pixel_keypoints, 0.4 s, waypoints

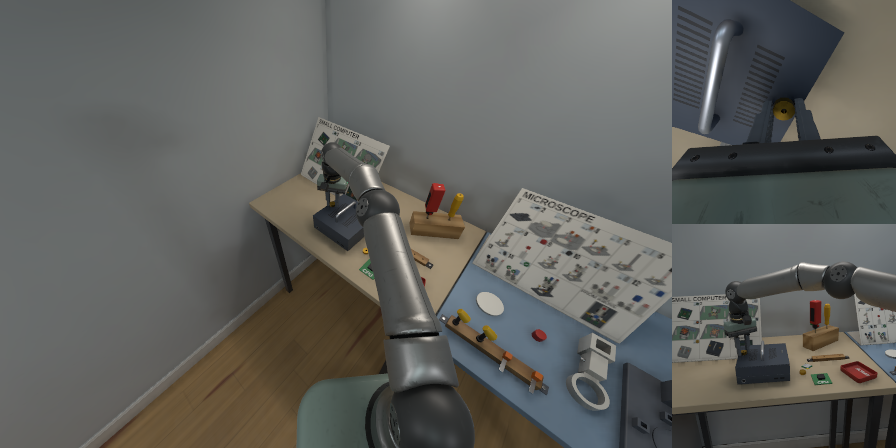R -14 -87 987, 0 70 72, -97 -17 16, 25. Head -5 46. Camera 740, 0 -70 -72

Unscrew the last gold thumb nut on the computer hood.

R495431500499473487493462514
